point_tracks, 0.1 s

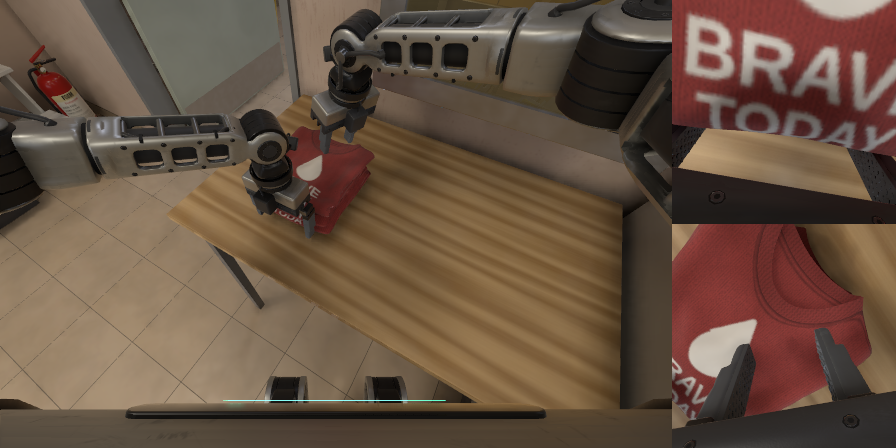R 2 -171 573, -14 38 91, 82 -47 32, 50. L -106 -9 577, 0 56 83, 87 40 -27, 110. Base. Head 0 56. Camera 1253, 0 -56 -83
0: (346.2, 93.3, 0.464)
1: (321.8, 146.7, 0.562)
2: (349.7, 134.0, 0.585)
10: (273.4, 178.5, 0.477)
11: (310.6, 231.4, 0.559)
12: (259.0, 206.3, 0.595)
base: (0.000, 0.000, 0.000)
head: (0.000, 0.979)

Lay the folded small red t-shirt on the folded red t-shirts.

0: (341.0, 95.9, 0.474)
1: (318.2, 146.5, 0.575)
2: (344.8, 134.8, 0.595)
10: (273.4, 178.5, 0.477)
11: (310.7, 231.4, 0.559)
12: (259.1, 206.3, 0.595)
head: (-0.003, 0.977)
